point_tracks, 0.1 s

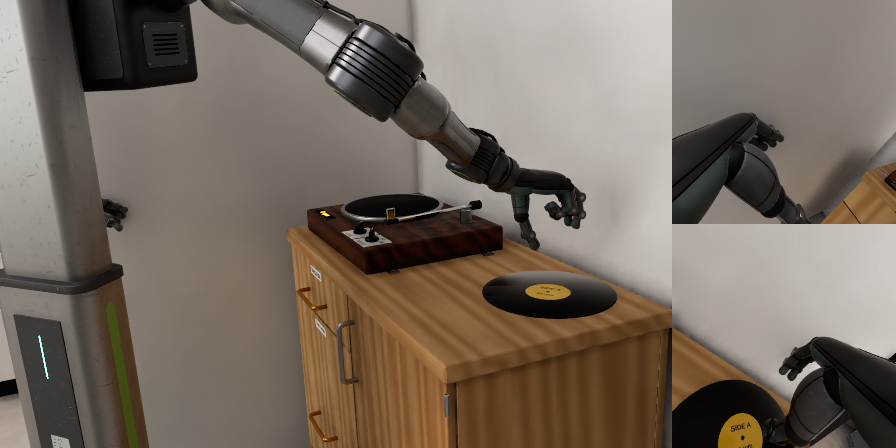R 412 12 1275, 39 85 35, 86 -47 20, 70, tips 18 12 148, 28 100 149, 8 100 149, -12 48 78, -25 46 71. L -565 -14 1749, 86 39 33, 22 31 -92, 114, tips 18 13 147, 25 -124 148, 5 -124 149, -15 -125 145, -33 -123 122. Camera 499, -7 -96 -26
0: (533.9, 173.9, 1.234)
1: (532.8, 240.7, 1.266)
2: (570.6, 218.3, 1.284)
3: (0.018, 0.012, 0.148)
4: (0.028, 0.100, 0.149)
5: (0.008, 0.100, 0.149)
6: (-0.012, 0.048, 0.078)
7: (-0.025, 0.046, 0.071)
10: (72.9, 199.0, 1.709)
11: (116.1, 225.8, 1.687)
12: (120.3, 210.0, 1.811)
13: (0.018, 0.013, 0.147)
14: (0.025, -0.124, 0.148)
15: (0.005, -0.124, 0.149)
16: (-0.015, -0.125, 0.145)
17: (-0.033, -0.123, 0.122)

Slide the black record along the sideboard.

0: (533.9, 184.2, 1.239)
1: (532.7, 250.4, 1.272)
2: (570.5, 228.0, 1.290)
3: (0.018, 0.011, 0.148)
4: (0.028, 0.099, 0.149)
6: (-0.012, 0.048, 0.079)
10: (74.3, 206.3, 1.715)
11: (117.4, 233.0, 1.693)
12: (121.5, 216.9, 1.817)
